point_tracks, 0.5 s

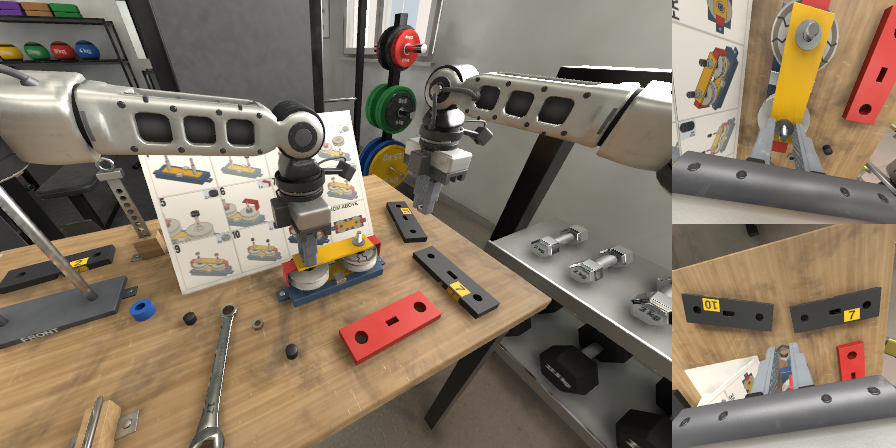R 177 -39 496, 0 81 58, 43 53 -74, 16. L -50 51 429, 0 81 58, 42 53 -74, 24. Base. Head 0 36. Camera 380, 0 -81 -58
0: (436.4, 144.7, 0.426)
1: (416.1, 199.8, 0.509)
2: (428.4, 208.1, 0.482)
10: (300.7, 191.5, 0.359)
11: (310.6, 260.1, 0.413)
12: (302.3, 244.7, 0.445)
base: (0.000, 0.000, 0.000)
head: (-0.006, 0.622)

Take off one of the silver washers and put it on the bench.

0: (417.5, 156.2, 0.380)
1: (401.2, 216.8, 0.457)
2: (408.2, 222.5, 0.442)
10: (263.0, 166.4, 0.307)
11: (278.2, 243.7, 0.370)
12: (274.9, 236.1, 0.385)
head: (-0.004, 0.621)
